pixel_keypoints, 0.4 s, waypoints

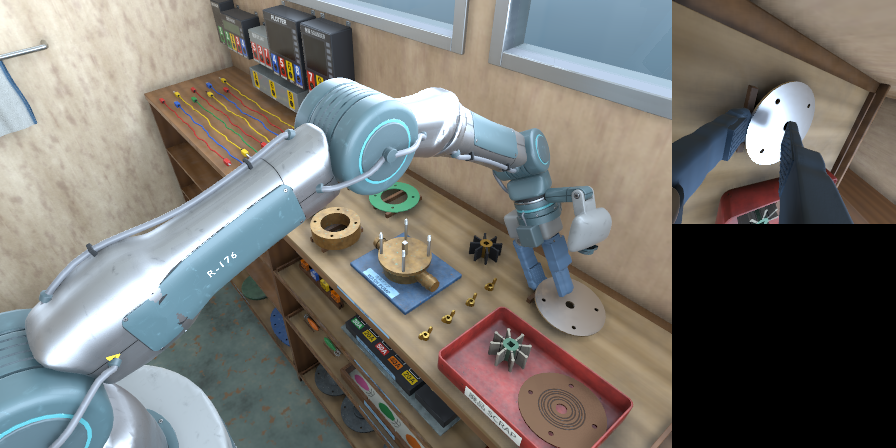R 399 110 795, 38 90 19, 45 0 -89, 38. Base. Camera 676, -8 -77 -64

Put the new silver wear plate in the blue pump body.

R706487483717579474742583482 B500500500
